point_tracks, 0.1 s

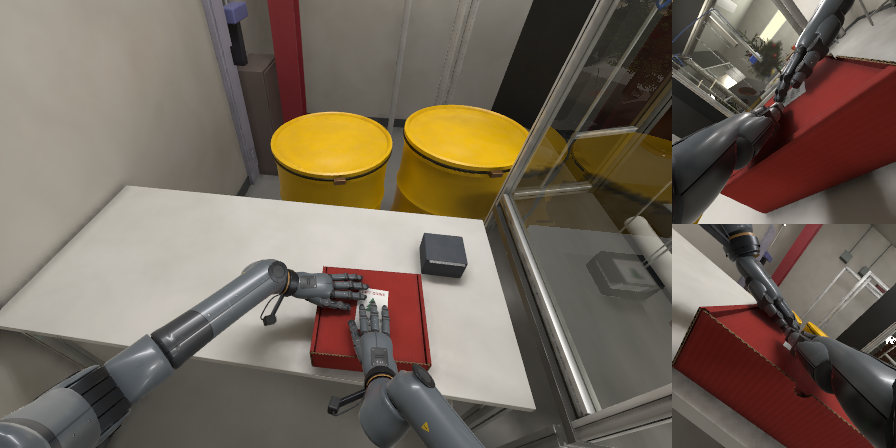R 76 303 708, 2 43 90, 6 -90 42, 28, tips 58 103 74, 33 143 97, 6 153 101, -22 144 97. L -17 213 800, 29 56 78, -95 28 15, 29, tips 58 -103 74, 33 -143 96, 6 -153 101, -22 -144 97. Base. Head 7 46. Camera 769, 0 -70 -72
0: (371.2, 347.5, 0.600)
1: (366.5, 360.9, 0.698)
2: (366.8, 339.1, 0.719)
3: (0.058, 0.103, 0.074)
4: (0.033, 0.143, 0.097)
5: (0.006, 0.153, 0.101)
6: (-0.022, 0.144, 0.097)
10: (313.3, 284.6, 0.707)
11: (320.3, 304.3, 0.804)
12: (337.3, 300.0, 0.796)
13: (0.058, -0.103, 0.074)
14: (0.033, -0.143, 0.096)
15: (0.006, -0.153, 0.101)
16: (-0.022, -0.144, 0.097)
base: (0.000, 0.000, 0.000)
head: (0.119, 0.800)

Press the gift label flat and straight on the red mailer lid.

0: (371.0, 347.1, 0.604)
1: (366.4, 360.4, 0.702)
2: (366.6, 338.8, 0.722)
5: (0.006, 0.152, 0.102)
6: (-0.022, 0.143, 0.097)
10: (313.9, 285.3, 0.710)
11: (320.6, 304.9, 0.807)
12: (336.9, 300.9, 0.800)
14: (0.033, -0.141, 0.099)
15: (0.005, -0.152, 0.102)
